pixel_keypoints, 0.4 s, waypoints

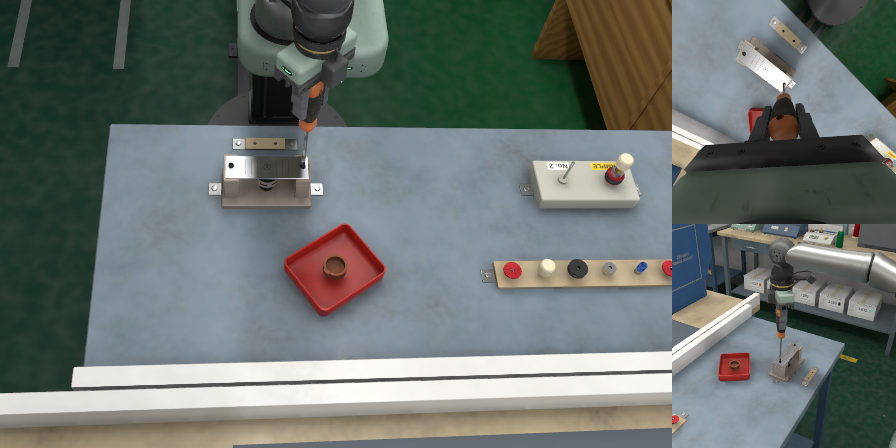R -37 -176 1093, -11 52 85, 69 -58 44, 33. Base. Camera 1067, 10 -52 -85

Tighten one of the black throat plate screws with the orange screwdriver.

R481231501459317511488323491 B500500500
